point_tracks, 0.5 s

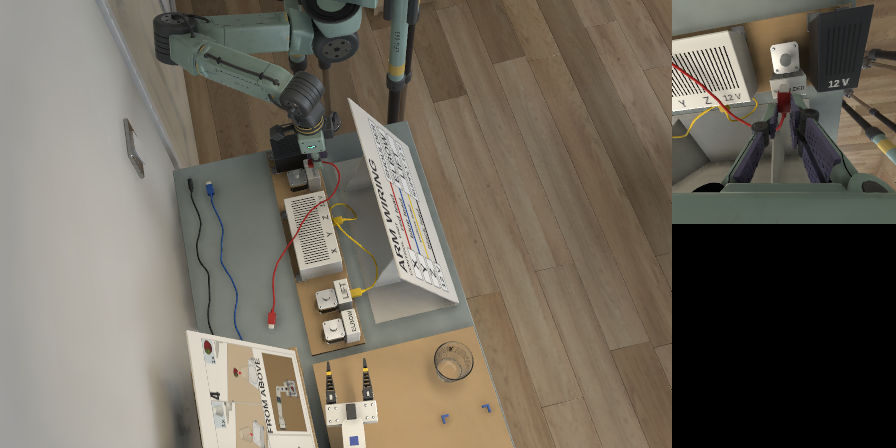R -42 -148 1583, 10 42 90, -9 -90 43, 15. Base. Camera 1504, -2 -42 -91
0: (309.6, 128.8, 1.475)
1: (317.2, 164.2, 1.576)
2: (316.0, 150.8, 1.591)
base: (0.000, 0.000, 0.000)

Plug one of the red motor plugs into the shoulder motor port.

0: (319.4, 127.4, 1.493)
1: (328.1, 158.5, 1.598)
2: (326.1, 151.1, 1.606)
